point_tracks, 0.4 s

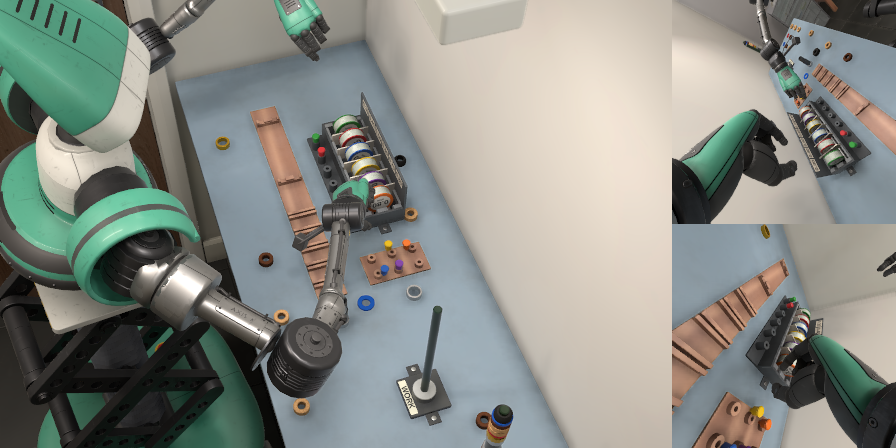R 55 -13 1831, 46 37 81, -32 -78 54, 11, tips 15 28 124, 15 66 125, 6 43 76, -10 40 66, -21 39 59. L -49 -352 1823, 39 45 80, -30 -76 57, 16, tips 15 -25 124, 15 -68 126, 6 -44 74, -10 -40 66, -21 -39 60. Base. Camera 1540, 0 -60 -80
0: (335.3, 192.6, 1.734)
1: (365.2, 222.5, 1.823)
2: (360.0, 210.5, 1.840)
3: (0.015, 0.028, 0.124)
4: (0.015, 0.066, 0.125)
5: (0.006, 0.043, 0.076)
6: (-0.010, 0.040, 0.066)
7: (-0.021, 0.039, 0.059)
10: (284.7, 9.4, 1.726)
11: (308.1, 41.9, 1.833)
12: (313.2, 53.4, 1.813)
13: (0.015, -0.025, 0.124)
14: (0.015, -0.068, 0.126)
15: (0.006, -0.044, 0.074)
16: (-0.010, -0.040, 0.066)
17: (-0.021, -0.039, 0.060)
base: (0.000, 0.000, 0.000)

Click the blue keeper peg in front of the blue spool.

0: (353.8, 227.1, 1.692)
1: (383.5, 257.1, 1.779)
2: (378.1, 244.5, 1.796)
3: (0.015, 0.027, 0.124)
4: (0.015, 0.066, 0.126)
5: (0.006, 0.044, 0.075)
10: (284.7, 9.4, 1.726)
11: (308.0, 41.9, 1.833)
12: (313.1, 53.4, 1.813)
13: (0.015, -0.026, 0.124)
15: (0.006, -0.043, 0.074)
16: (-0.010, -0.040, 0.065)
